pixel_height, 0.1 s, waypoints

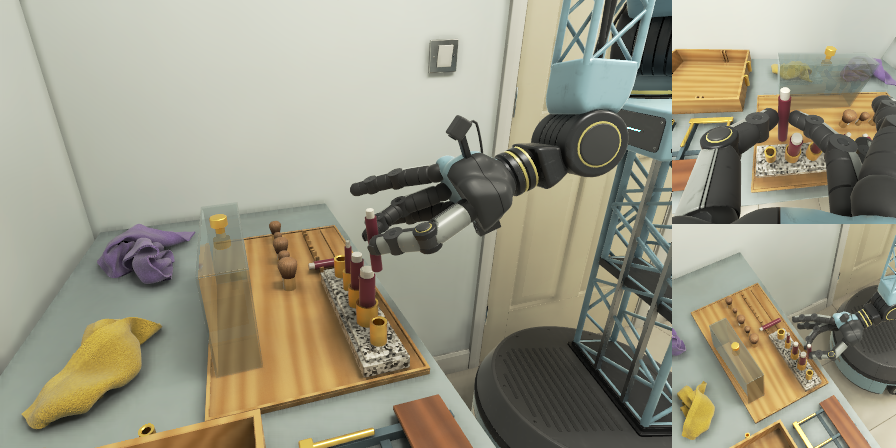R 52 224 472, -92 38 -13, -14 0 99, 11, tips 0 -18 176, 30 111 167, 0 16 178, -30 111 168. Base. Camera 417, -2 40 92, 100 4 0

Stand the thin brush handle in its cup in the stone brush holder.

R384253171499506508489t500503499i500501500m500495498r500500500 B500500500
